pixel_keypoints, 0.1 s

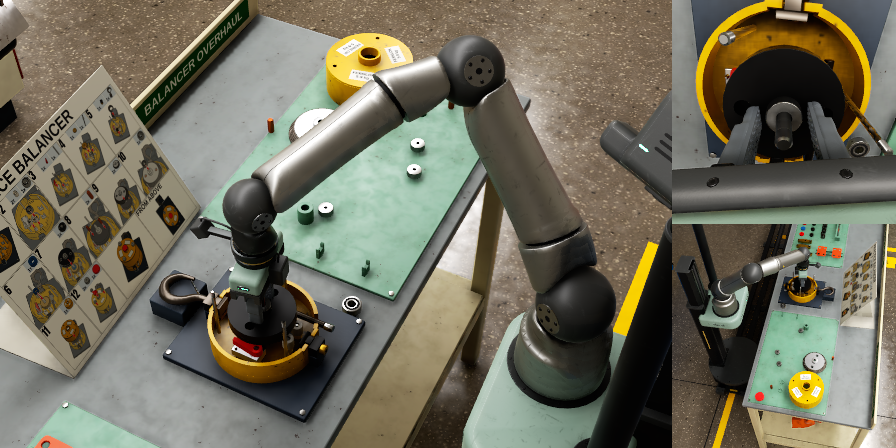R -116 124 1522, 1 67 74, 29 -71 64, 41. Camera 2236, -1 -67 -74

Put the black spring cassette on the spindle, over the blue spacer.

R420543500419642499433593501
